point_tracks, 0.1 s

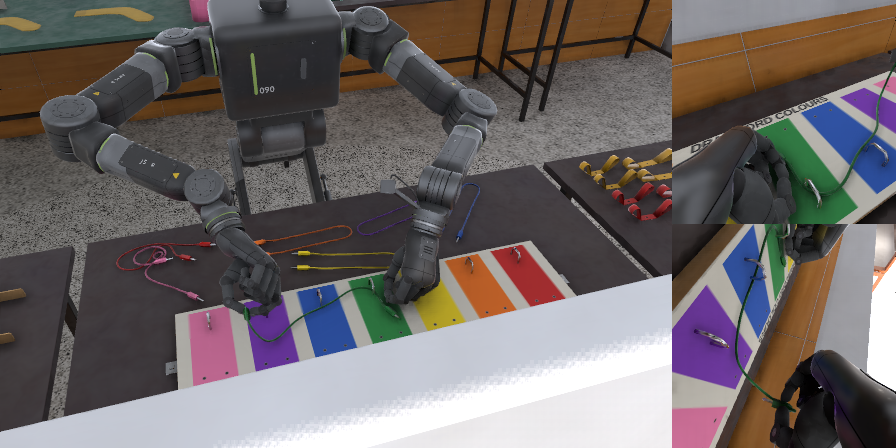R -140 147 818, -14 93 -33, 99 10 -14, 0, tips 17 34 107, 19 55 108, 7 44 66, -10 41 60, -21 41 54. L 93 134 957, -48 71 52, -12 -64 76, 0, tips 18 -39 106, 20 -51 107, 6 -44 67, -10 -41 60, -22 -40 54. Base. Camera 748, -1 -76 -65
0: (260.7, 244.1, 0.858)
1: (240.1, 315.1, 0.819)
2: (252.5, 316.8, 0.817)
3: (0.017, 0.034, 0.107)
4: (0.019, 0.055, 0.108)
5: (0.007, 0.044, 0.066)
6: (-0.010, 0.041, 0.060)
7: (-0.021, 0.041, 0.054)
10: (422.6, 251.4, 0.895)
11: (384.5, 291.3, 0.965)
12: (386.6, 299.3, 0.950)
13: (0.018, -0.039, 0.106)
14: (0.020, -0.051, 0.107)
15: (0.006, -0.044, 0.067)
16: (-0.010, -0.041, 0.060)
17: (-0.022, -0.040, 0.054)
base: (0.000, 0.000, 0.000)

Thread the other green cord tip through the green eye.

3: (0.018, 0.036, 0.105)
4: (0.019, 0.051, 0.106)
5: (0.006, 0.044, 0.067)
6: (-0.010, 0.041, 0.059)
10: (422.2, 251.2, 0.891)
11: (384.9, 291.0, 0.963)
12: (386.7, 299.1, 0.948)
13: (0.018, -0.041, 0.105)
14: (0.020, -0.049, 0.107)
17: (-0.022, -0.040, 0.055)
